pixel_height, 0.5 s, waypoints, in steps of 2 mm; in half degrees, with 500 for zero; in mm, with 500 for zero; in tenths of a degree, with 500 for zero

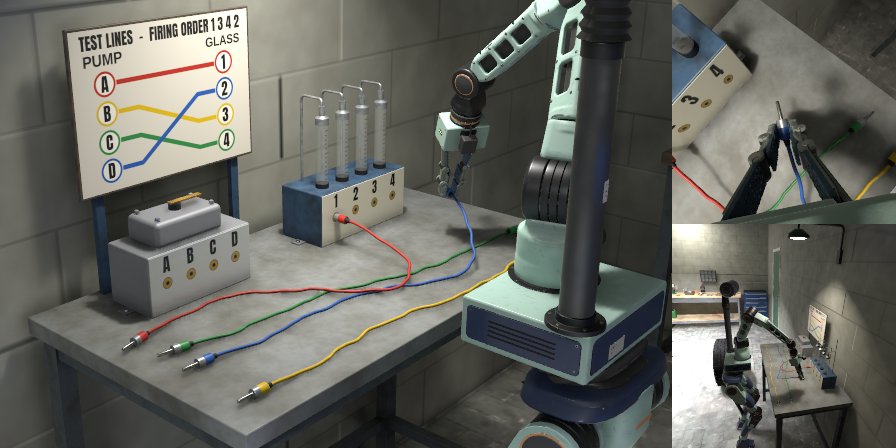R 251 651 1964, -9 93 36, 97 0 25, 17. Base. Camera 1627, 0 35 94, 100 0 0

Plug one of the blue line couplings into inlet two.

R402199482499450501483 B500500500
